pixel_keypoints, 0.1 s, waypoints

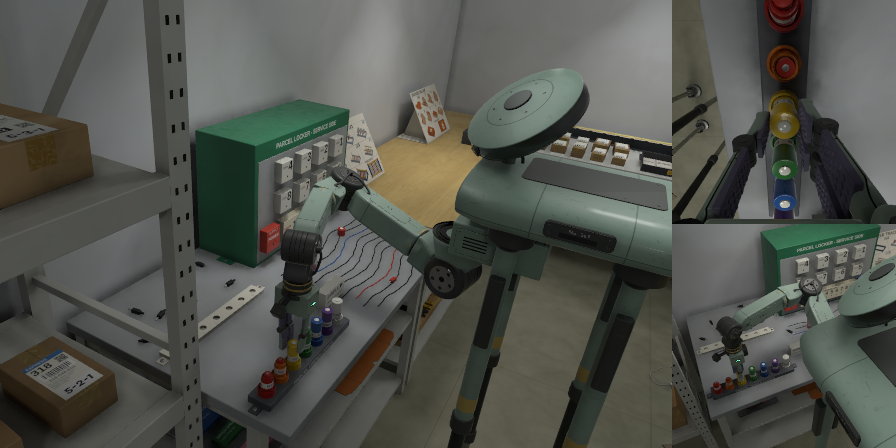R -96 267 1196, -9 90 43, -87 -28 40, 27. Base. Camera 857, 8 -90 -43

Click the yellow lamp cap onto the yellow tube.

R459604498465675499450666497 B500500500
